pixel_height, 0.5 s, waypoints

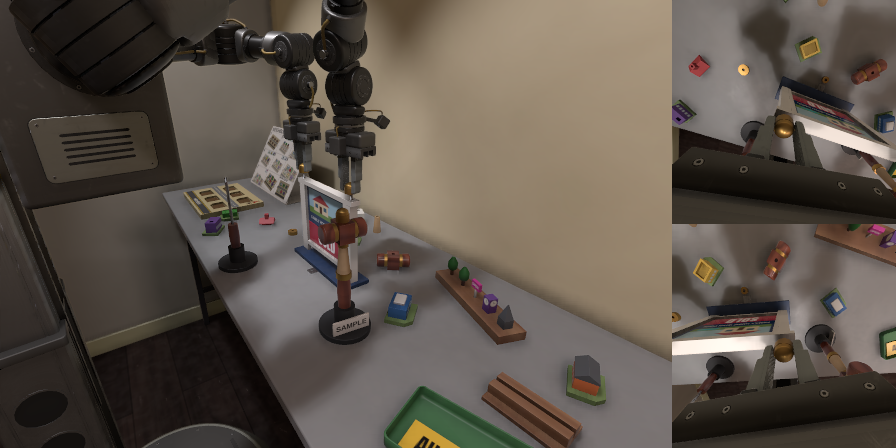R 26 230 759, 0 100 0, 66 0 -75, 26. L -95 228 955, 0 100 0, 64 0 -77, 26. Camera 489, -1 39 92, 100 3 0

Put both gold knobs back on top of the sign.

R350190248500500500474 L303169250500500500474
